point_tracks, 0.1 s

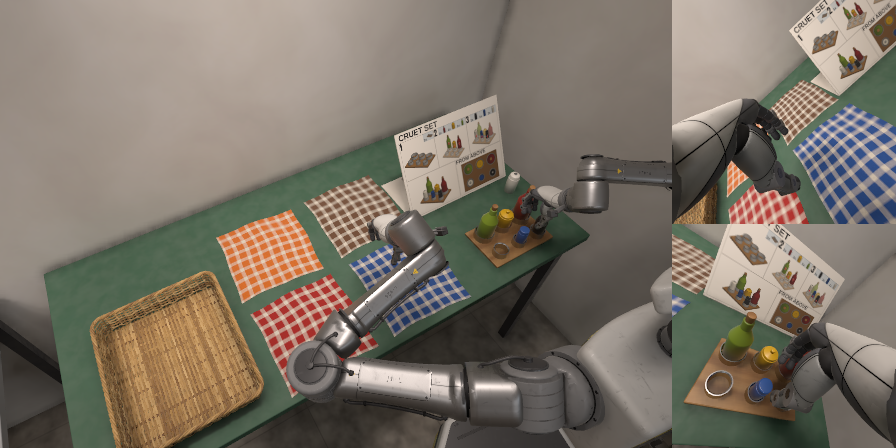R 587 -19 1318, -1 62 79, -25 -76 59, 43, tips 14 21 134, 24 81 135, 7 81 136, -11 81 132. L 139 61 1159, 2 63 78, 34 73 -60, 69, tips 12 -8 134, 25 -93 136, 6 -93 135, -11 -95 132. Base. Camera 1165, -1 -63 -78
0: (547.1, 189.4, 1.223)
1: (536.9, 224.6, 1.299)
2: (525.9, 208.6, 1.336)
3: (0.014, 0.021, 0.134)
4: (0.024, 0.081, 0.135)
5: (0.007, 0.081, 0.136)
6: (-0.011, 0.081, 0.132)
10: (391.8, 217.0, 1.066)
11: (395.1, 259.4, 1.133)
12: (381.2, 233.8, 1.186)
13: (0.012, -0.008, 0.134)
14: (0.025, -0.093, 0.136)
15: (0.006, -0.093, 0.135)
16: (-0.011, -0.095, 0.132)
base: (0.000, 0.000, 0.000)

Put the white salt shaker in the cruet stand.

0: (551.9, 178.2, 1.193)
1: (541.7, 215.5, 1.268)
2: (529.6, 198.5, 1.308)
3: (0.013, 0.018, 0.134)
4: (0.024, 0.084, 0.135)
5: (0.007, 0.084, 0.136)
6: (-0.011, 0.085, 0.132)
10: (391.8, 217.0, 1.066)
11: (395.1, 259.4, 1.133)
12: (381.2, 233.7, 1.186)
16: (-0.011, -0.094, 0.132)
